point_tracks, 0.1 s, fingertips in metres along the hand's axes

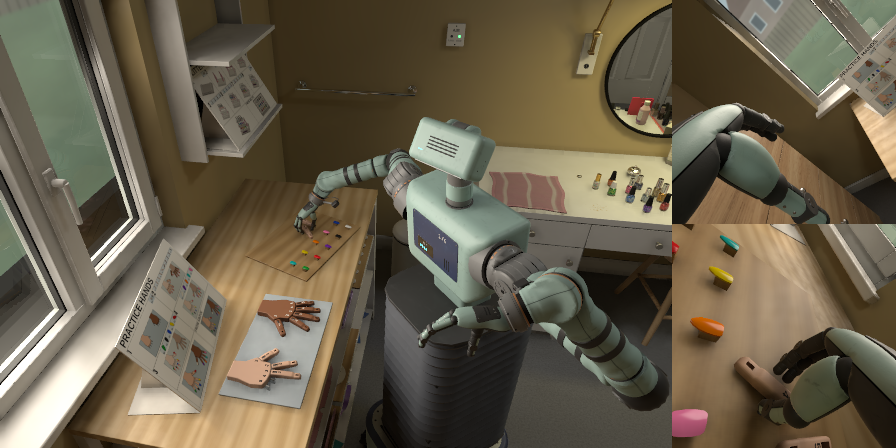R -112 22 1926, 3 82 57, -90 27 -33, 29, tips 13 19 104, 18 60 105, 4 60 105. L 194 212 870, -39 76 51, 92 30 26, 81, tips 13 10 103, 18 -89 104, 3 -90 105. Base. Camera 1930, -3 -82 -58
0: (304.0, 202.5, 1.858)
1: (311.9, 227.0, 1.935)
2: (300.3, 230.4, 1.918)
3 thumb: (0.013, 0.019, 0.104)
4 index: (0.018, 0.060, 0.105)
5 middle: (0.004, 0.060, 0.105)
10: (484.1, 296.9, 0.809)
11: (470.9, 350.9, 0.883)
12: (421.3, 337.5, 0.857)
13 thumb: (0.013, 0.010, 0.103)
14 index: (0.018, -0.089, 0.104)
15 middle: (0.003, -0.090, 0.105)
base: (0.000, 0.000, 0.000)

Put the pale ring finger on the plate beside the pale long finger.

0: (304.1, 203.4, 1.860)
1: (311.9, 227.9, 1.937)
2: (300.3, 231.3, 1.921)
5 middle: (0.004, 0.061, 0.105)
10: (484.2, 297.1, 0.809)
11: (471.1, 351.0, 0.883)
12: (421.5, 337.6, 0.857)
